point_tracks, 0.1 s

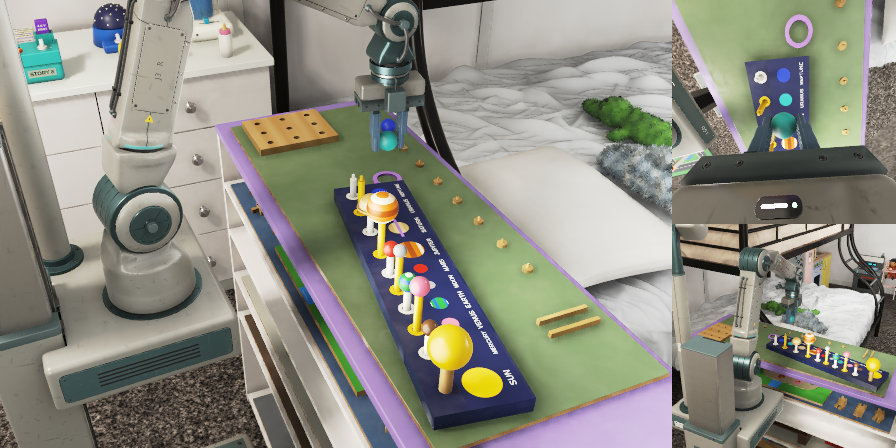R 91 -144 1266, 1 83 56, 97 -13 18, 33. Base. Camera 754, -1 -83 -56
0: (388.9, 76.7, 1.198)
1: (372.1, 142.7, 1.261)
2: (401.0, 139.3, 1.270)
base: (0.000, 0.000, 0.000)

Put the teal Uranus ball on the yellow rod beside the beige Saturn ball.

0: (368.8, 80.9, 1.188)
1: (361.5, 146.2, 1.253)
2: (372.8, 145.0, 1.257)
